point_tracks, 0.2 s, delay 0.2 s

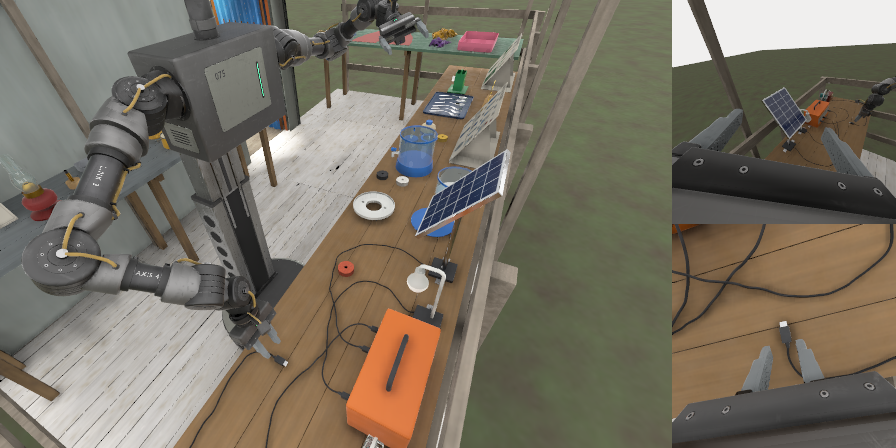R -172 322 829, 34 79 51, -47 62 -63, 34. L 225 -576 995, 21 79 -58, -92 36 14, 110. Camera 1635, -4 -73 -68
0: (247.5, 316.5, 0.767)
1: (275.5, 336.8, 0.846)
2: (263.3, 354.4, 0.812)
10: (394.0, 24.7, 1.064)
11: (386.8, 49.7, 1.004)
12: (426.1, 31.5, 0.985)

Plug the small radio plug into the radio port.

0: (253.6, 325.5, 0.785)
1: (280.4, 344.9, 0.863)
2: (268.4, 362.3, 0.829)
10: (394.0, 24.6, 1.064)
11: (386.8, 49.6, 1.004)
12: (426.1, 31.5, 0.985)
